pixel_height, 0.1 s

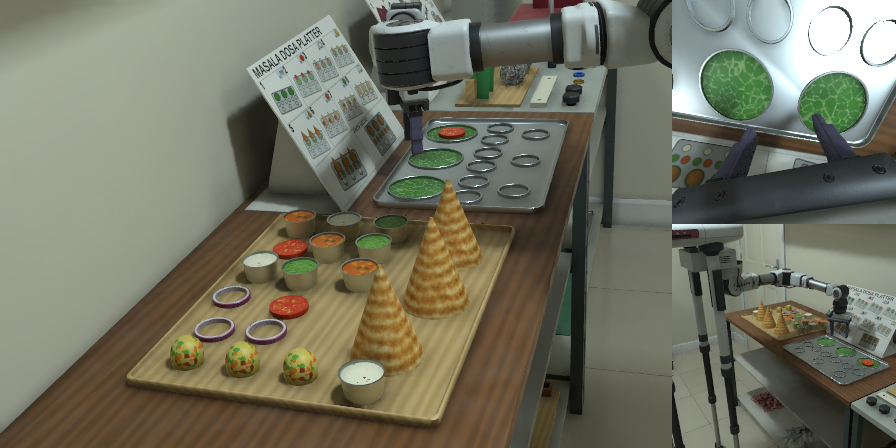R 92 559 1596, -1 100 1, 9 1 -100, 69. Base. Camera 631, -4 41 91, 100 10 0

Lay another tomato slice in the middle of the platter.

R402150072500496499500 B500500500
